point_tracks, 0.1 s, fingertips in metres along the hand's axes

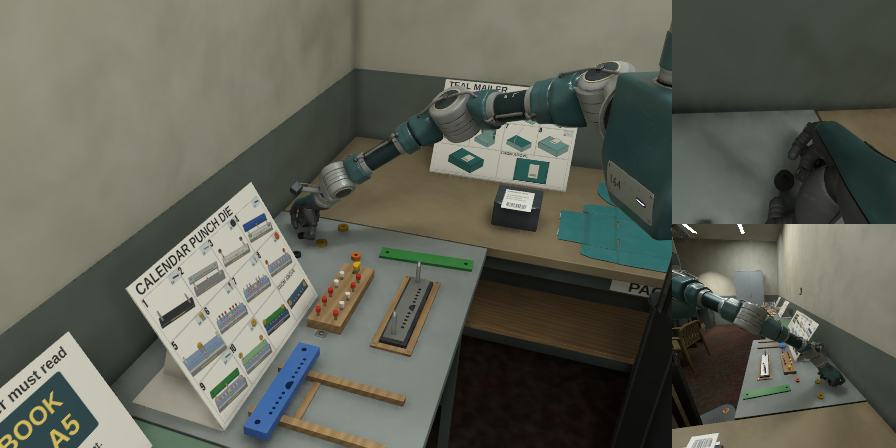R -94 28 1629, -18 91 38, -49 -42 76, 29, tips 16 16 107, 16 77 107, 6 44 75, -10 40 66, -21 40 59. Base. Camera 1632, 0 -87 -49
0: (307.0, 191.8, 1.583)
1: (303.8, 237.8, 1.610)
2: (295.6, 229.7, 1.648)
3 thumb: (0.016, 0.016, 0.107)
4 index: (0.016, 0.077, 0.107)
5 middle: (0.006, 0.044, 0.075)
6 ring: (-0.010, 0.040, 0.066)
7 little: (-0.021, 0.040, 0.059)
base: (0.000, 0.000, 0.000)

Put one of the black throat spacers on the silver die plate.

0: (307.4, 193.3, 1.588)
1: (303.8, 238.8, 1.617)
2: (296.3, 231.4, 1.651)
3 thumb: (0.016, 0.020, 0.106)
4 index: (0.016, 0.073, 0.107)
5 middle: (0.006, 0.043, 0.074)
6 ring: (-0.010, 0.040, 0.067)
